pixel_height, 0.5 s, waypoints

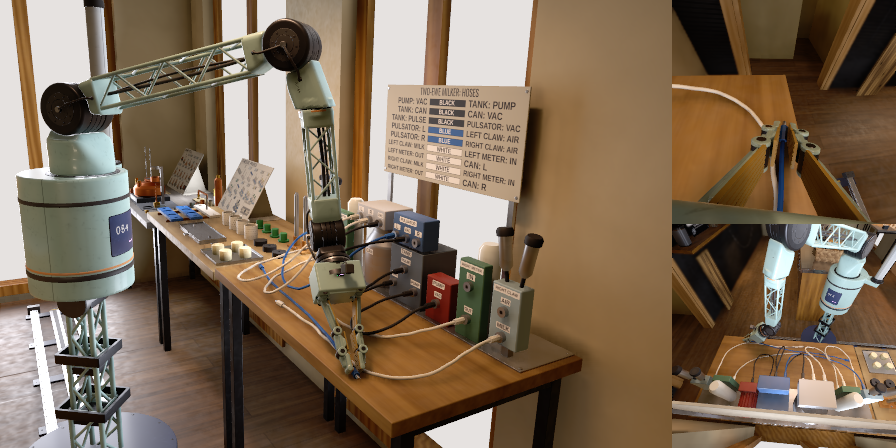R 54 609 1169, 20 71 -68, -96 0 -28, 14. Base. Camera 639, 1 24 97, 100 -2 0

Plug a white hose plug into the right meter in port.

R361355055496492499486 B500500500
